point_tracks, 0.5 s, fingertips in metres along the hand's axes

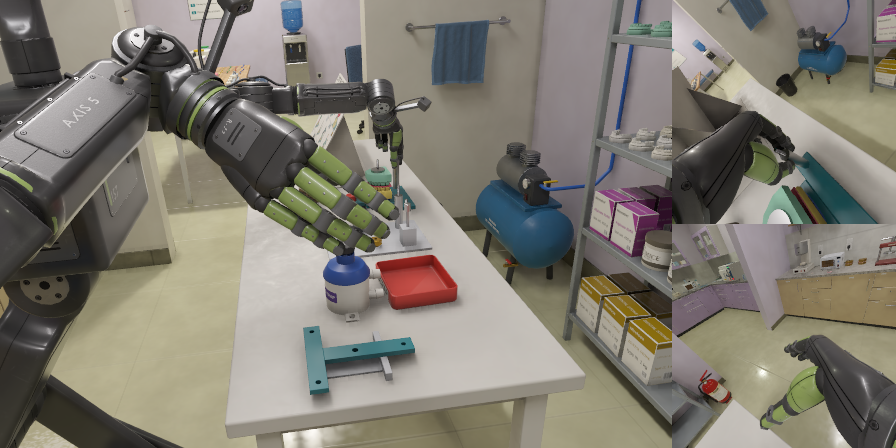R 18 -28 474, 74 45 50, 36 36 -86, 96, tips 15 -12 123, 21 106 124, 4 106 125, -13 107 122, -28 104 102. L 161 -169 1350, 10 90 43, -22 44 -87, 9, tips 13 -30 124, 24 -54 126, 7 -55 125, -10 -39 69, -21 -40 62. Base. Camera 497, -6 -91 -41
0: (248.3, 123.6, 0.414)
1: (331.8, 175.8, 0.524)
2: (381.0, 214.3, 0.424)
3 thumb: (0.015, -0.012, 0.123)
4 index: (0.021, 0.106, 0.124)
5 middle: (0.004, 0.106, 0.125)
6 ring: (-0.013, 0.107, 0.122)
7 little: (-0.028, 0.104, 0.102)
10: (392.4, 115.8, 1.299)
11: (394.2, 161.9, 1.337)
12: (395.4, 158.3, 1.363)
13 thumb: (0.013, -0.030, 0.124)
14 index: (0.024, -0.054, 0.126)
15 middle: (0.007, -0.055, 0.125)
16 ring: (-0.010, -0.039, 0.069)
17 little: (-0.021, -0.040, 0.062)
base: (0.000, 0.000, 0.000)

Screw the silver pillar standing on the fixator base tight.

0: (248.4, 123.8, 0.414)
1: (331.9, 175.8, 0.524)
2: (381.2, 214.4, 0.424)
10: (392.3, 116.0, 1.299)
11: (394.0, 162.2, 1.337)
12: (395.4, 158.3, 1.364)
13 thumb: (0.009, -0.028, 0.124)
14 index: (0.029, -0.053, 0.126)
15 middle: (0.009, -0.060, 0.124)
